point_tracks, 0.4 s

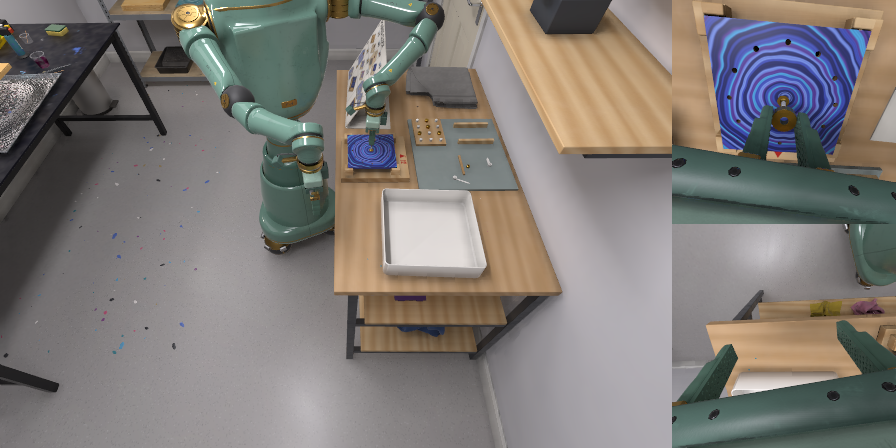R -65 -83 1022, 2 58 81, -17 -80 57, 110. L 134 -315 1308, 2 57 82, 16 -81 56, 25. Base. Camera 1797, -2 -58 -82
0: (309.6, 164.5, 0.924)
1: (315.8, 211.9, 0.985)
2: (309.7, 177.8, 1.059)
10: (373.5, 110.7, 1.209)
11: (371.7, 133.6, 1.320)
12: (370.5, 141.9, 1.295)
base: (0.000, 0.000, 0.000)

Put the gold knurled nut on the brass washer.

0: (309.4, 164.5, 0.924)
1: (315.7, 211.8, 0.985)
2: (309.6, 177.8, 1.059)
10: (373.7, 111.2, 1.211)
11: (371.8, 134.6, 1.320)
12: (370.8, 141.8, 1.298)
